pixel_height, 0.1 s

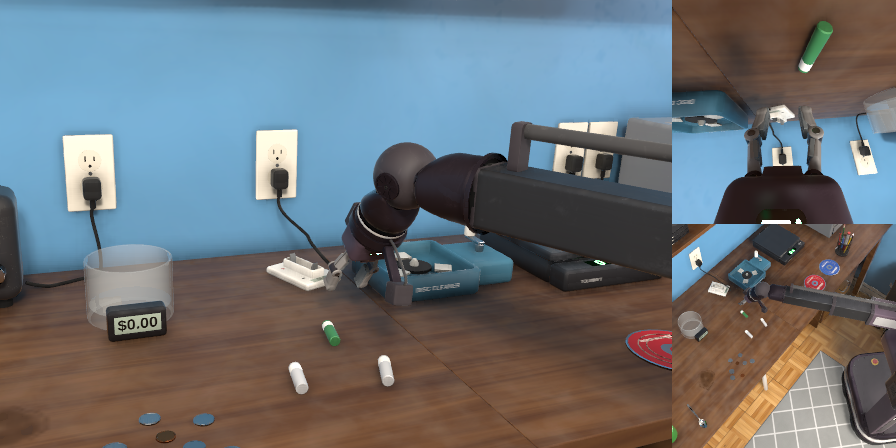R 27 330 847, -29 83 48, -89 -6 -45, 32. Camera 394, 1 29 96, 100 -4 0

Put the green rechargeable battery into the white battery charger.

R337286059497515496501
